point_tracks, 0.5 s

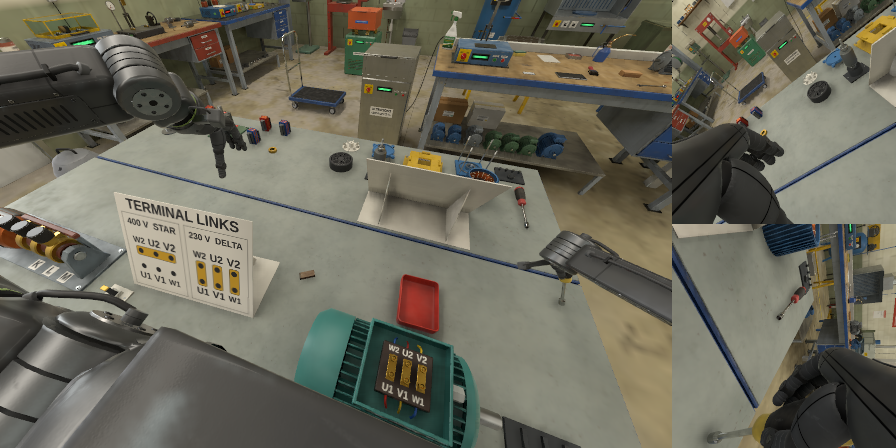R 597 124 597, 53 73 42, 42 -66 62, 22, tips 12 22 104, 18 55 105, 4 58 106, -10 55 102, -23 53 92. L -220 -138 476, 0 64 76, -12 76 -64, 81, tips 13 10 103, 18 -89 104, 3 -90 105, -11 -90 102, -24 -88 86. Base. Camera 679, 0 -64 -77
0: (553.6, 237.8, 0.546)
1: (560.6, 275.8, 0.585)
2: (557.5, 263.4, 0.610)
3: (0.012, 0.022, 0.104)
4: (0.018, 0.055, 0.105)
5: (0.004, 0.058, 0.106)
6: (-0.010, 0.055, 0.102)
7: (-0.023, 0.053, 0.092)
10: (206.9, 97.2, 0.384)
11: (220.9, 172.4, 0.444)
12: (240.9, 145.2, 0.508)
13: (0.013, 0.010, 0.103)
14: (0.018, -0.089, 0.104)
15: (0.003, -0.090, 0.105)
16: (-0.011, -0.090, 0.102)
17: (-0.024, -0.088, 0.086)
base: (0.000, 0.000, 0.000)

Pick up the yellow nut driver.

0: (553.8, 237.9, 0.546)
1: (560.6, 272.9, 0.590)
2: (558.9, 266.2, 0.604)
3: (0.014, 0.044, 0.096)
4: (0.018, 0.046, 0.102)
5: (0.004, 0.047, 0.102)
6: (-0.010, 0.052, 0.101)
10: (206.9, 97.3, 0.384)
11: (220.9, 172.4, 0.444)
12: (240.9, 145.2, 0.508)
